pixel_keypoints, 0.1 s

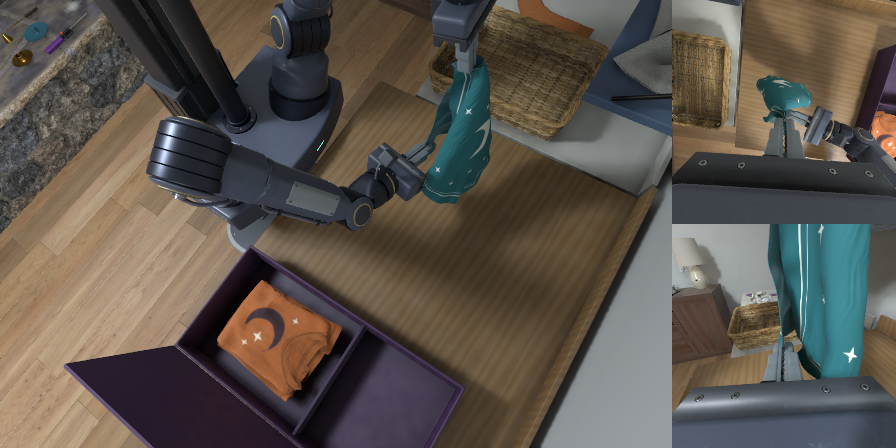R 186 -156 860, 73 -57 38, 68 64 -36, 2. L 197 -245 639, 26 43 87, -50 82 -26, 2. Base. Camera 944, -13 -37 -92

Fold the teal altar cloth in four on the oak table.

R546438481582391491588398493 L633154510626269508635250509
